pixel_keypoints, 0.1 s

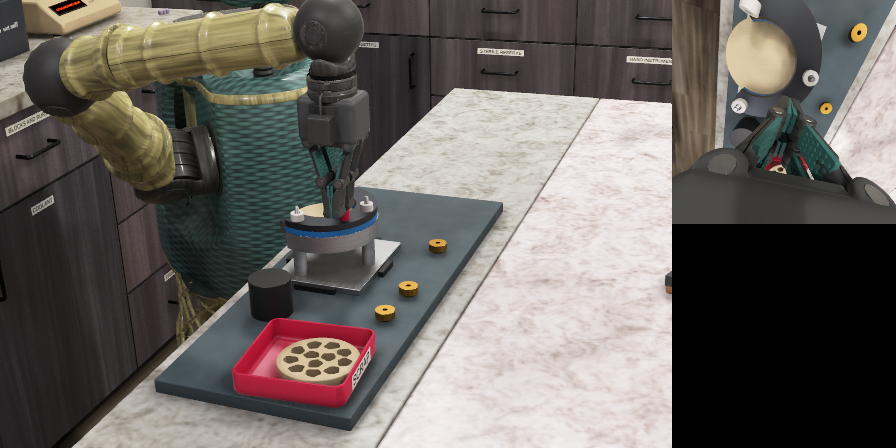R 3 -31 1423, 5 92 40, 91 12 -39, 0. Camera 1700, -5 -92 -40

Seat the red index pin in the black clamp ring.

R502318493486446497525451490
